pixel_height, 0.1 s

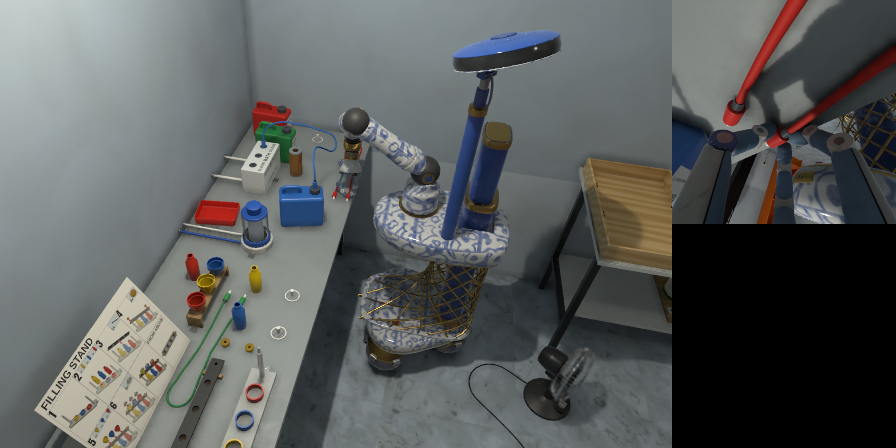R 99 1400 1707, -3 87 -49, 100 0 -7, 16, tips 0 -19 147, 10 10 143, -14 8 147. Base. Camera 1415, 2 68 74, 100 -3 0

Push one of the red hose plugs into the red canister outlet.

R348194013500500499509t500537474i467476466m540476458 B500500500
